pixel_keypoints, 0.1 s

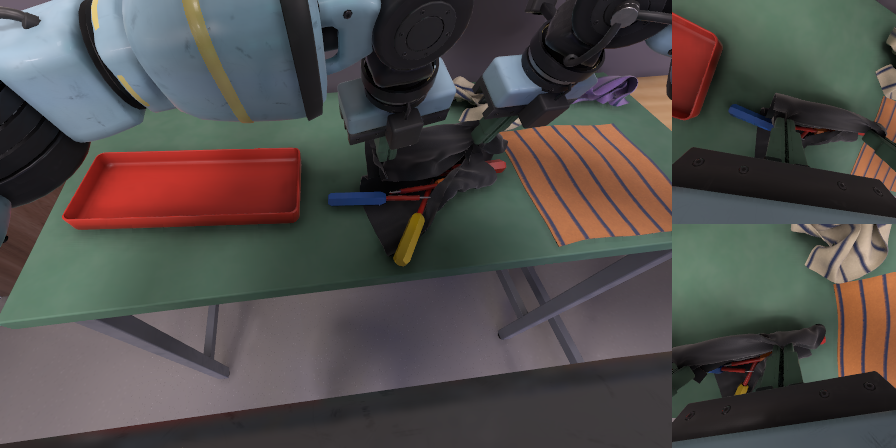R 216 -132 437, -10 29 95, 97 -17 16, 3. L 69 -102 413, 8 29 95, 97 -26 0, 2. Base. Head -7 56. Camera 381, 0 -56 -83

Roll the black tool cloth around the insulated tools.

R703268532635354529646353527 L556286535553372530541376530
